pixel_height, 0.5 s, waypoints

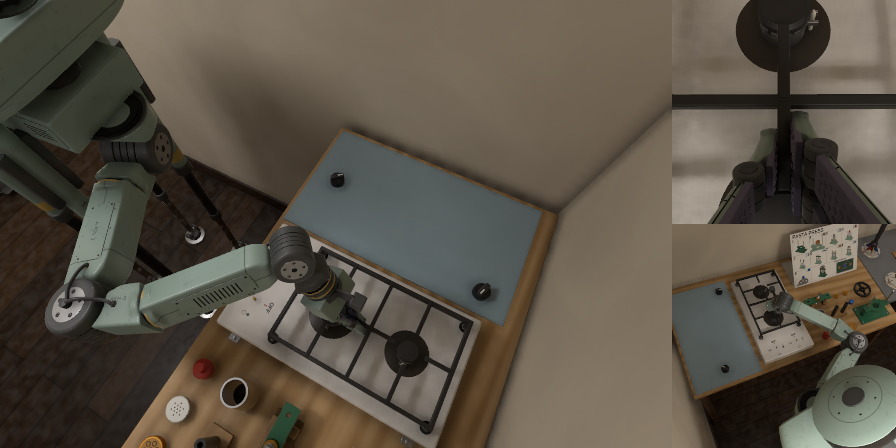R 24 762 167, 43 87 -25, -49 0 -87, 7. Base. Camera 835, -2 89 45, 100 2 0

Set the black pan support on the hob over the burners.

R355321071500500500517
